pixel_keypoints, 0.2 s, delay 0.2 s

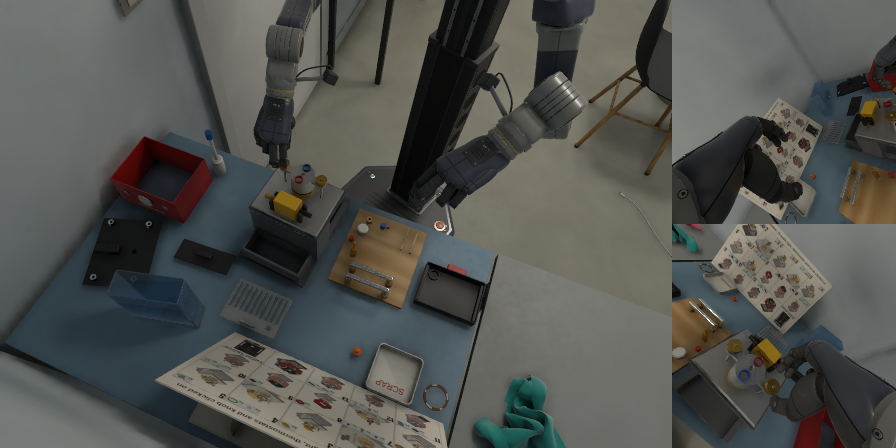R -119 -162 1011, -4 48 88, -21 85 -48, 34, tips 15 22 124, 24 71 125, 7 71 125, -10 40 66, -21 39 59. L 173 -49 780, -26 57 78, 84 -26 47, 64, tips 15 -7 125, 24 -86 126, 7 -86 126, -10 -41 66, -21 -39 59. Base. Camera 1068, 4 -48 -88

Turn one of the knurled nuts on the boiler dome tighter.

R444351519450391516445415519t500500500i500500500m500500500r500500500l500500500 L630386500t500500500i500500500m500499500r500500499l500500500 B500500500
